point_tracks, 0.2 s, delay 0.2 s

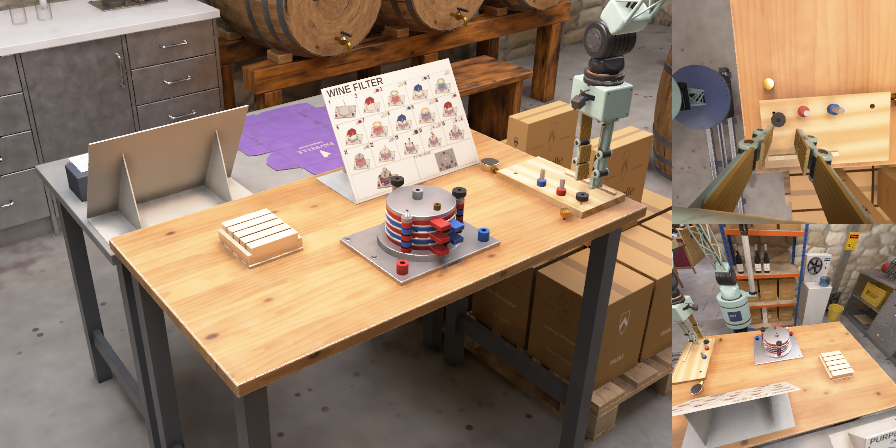R 621 -121 1924, 2 88 48, -38 -44 81, 43. Camera 899, -2 -87 -48
0: (595.0, 127.8, 1.866)
1: (596.5, 178.6, 1.899)
2: (580.0, 168.6, 1.950)

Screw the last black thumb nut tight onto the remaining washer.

0: (592.6, 125.0, 1.844)
1: (595.8, 175.9, 1.879)
2: (576.0, 166.8, 1.926)
